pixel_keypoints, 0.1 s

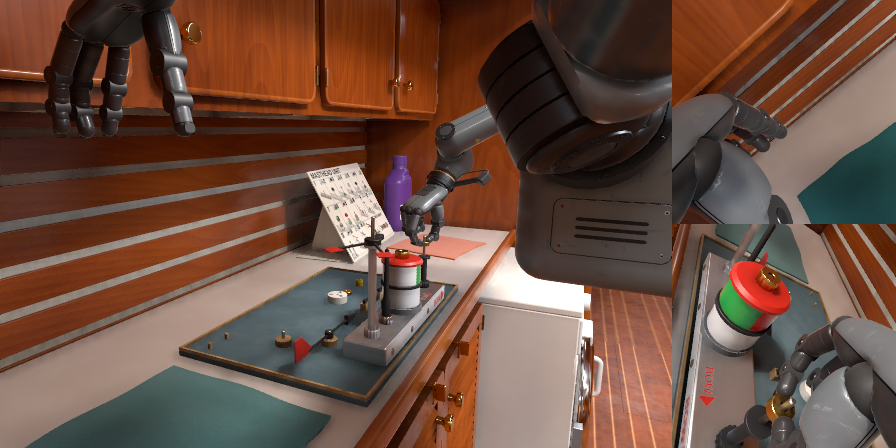R 188 47 1049, -4 98 17, -83 6 -55, 7, tips 17 29 108, 25 60 109, 6 45 64, -13 42 57. L -182 -94 436, 0 98 20, 87 10 -49, 96, tips 17 13 122, 29 -106 123, 6 -107 125, -18 -107 121. Base. Camera 390, -1 -98 -20

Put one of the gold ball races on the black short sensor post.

R588450500587530498580531502t502506498i499494497m500500500r500500500 L290140500 B500500500
